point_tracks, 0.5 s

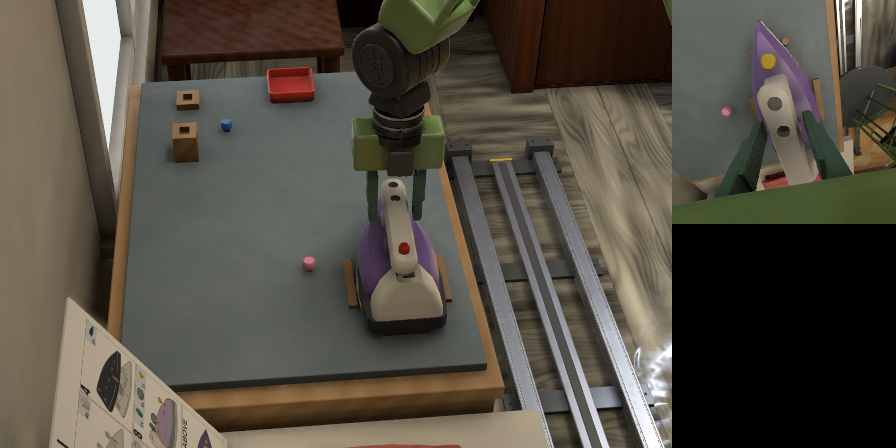R 77 -11 1462, 0 79 61, 100 -3 4, 47. Base. Camera 1054, 0 -76 -65
0: (396.5, 137.5, 1.389)
1: (368.2, 215.2, 1.460)
2: (418.8, 213.6, 1.463)
base: (0.000, 0.000, 0.000)

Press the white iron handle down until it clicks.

0: (396.6, 137.5, 1.389)
1: (377.8, 214.9, 1.461)
2: (409.4, 213.9, 1.462)
